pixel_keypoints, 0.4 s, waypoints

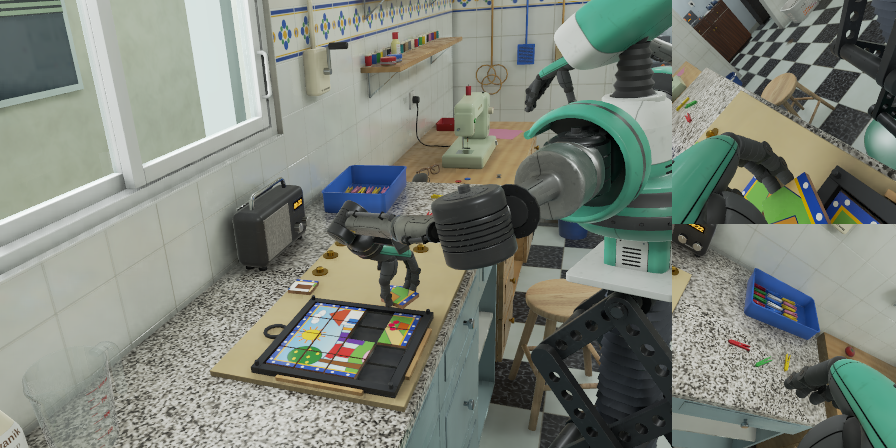R 529 -284 1480, 8 93 36, -73 -19 66, 96, tips 15 -12 123, 21 106 124, 4 106 125, -13 107 122, -28 104 102. L 127 138 1204, 12 90 41, -67 38 -63, 51, tips 15 -14 124, 24 -80 125, 6 -80 125, -10 -42 58, -22 -42 52. Base. Camera 638, -8 -93 -36

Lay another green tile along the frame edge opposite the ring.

R715252500 L545569407545666413557640415t500492499i499504500m500503499r500500500l500500500 B500500500
